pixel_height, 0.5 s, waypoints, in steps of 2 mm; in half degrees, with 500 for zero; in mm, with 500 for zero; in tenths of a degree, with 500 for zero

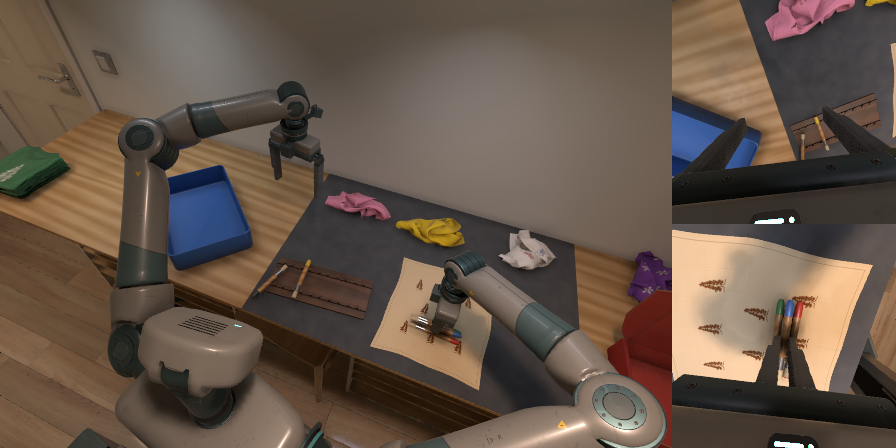R 302 892 449, 0 100 0, -39 0 -92, 13. L -87 693 781, 0 100 0, 85 0 -52, 128. Base. Camera 1820, 3 74 67, 100 -3 0

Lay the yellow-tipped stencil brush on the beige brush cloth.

R436323466500500500505 L297183564500500500500
